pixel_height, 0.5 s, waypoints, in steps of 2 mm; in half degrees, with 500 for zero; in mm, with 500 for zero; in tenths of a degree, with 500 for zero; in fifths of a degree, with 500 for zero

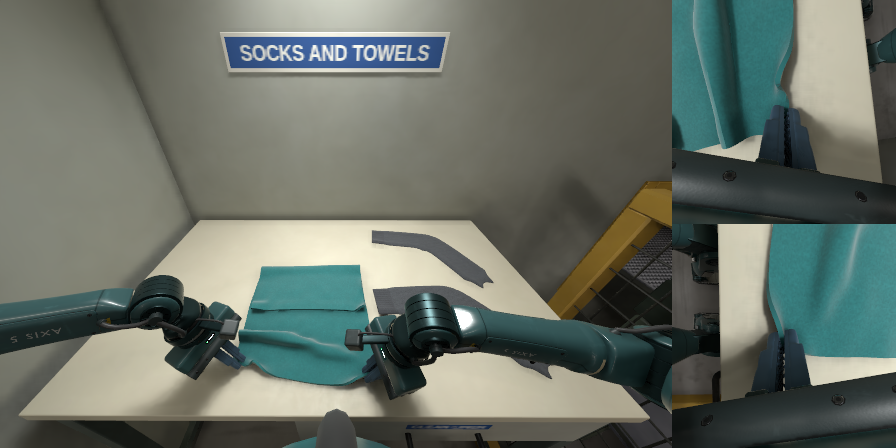R 66 482 200, -31 95 8, -26 -17 95, 4. L -202 482 224, 31 95 4, -41 17 -89, 3. Base. Head 0 34. Camera 1322, 0 56 83, 100 0 0

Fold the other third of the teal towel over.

R375360456471492496502 L215362455471486506502 B500500500 E500500
